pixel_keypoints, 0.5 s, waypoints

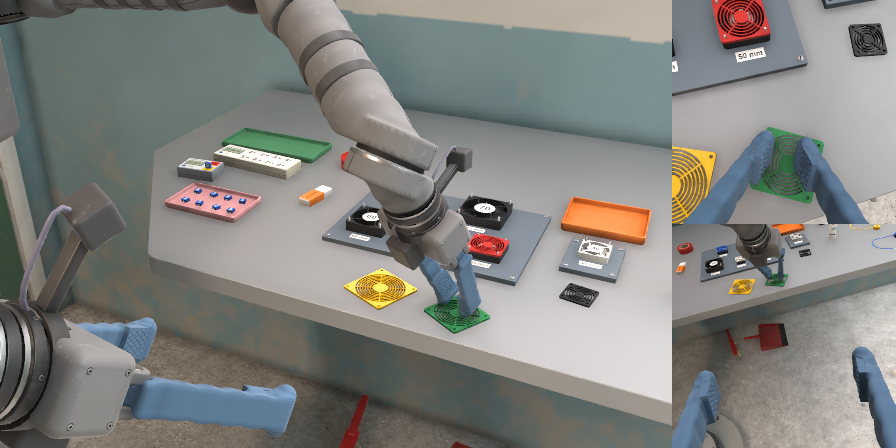R -96 107 536, 49 20 85, 81 26 -53, 124. L 152 90 929, 39 63 67, 63 35 -69, 20. Camera 537, -1 -88 -47

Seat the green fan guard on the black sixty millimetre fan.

R236710500 L596489486645601473606566496
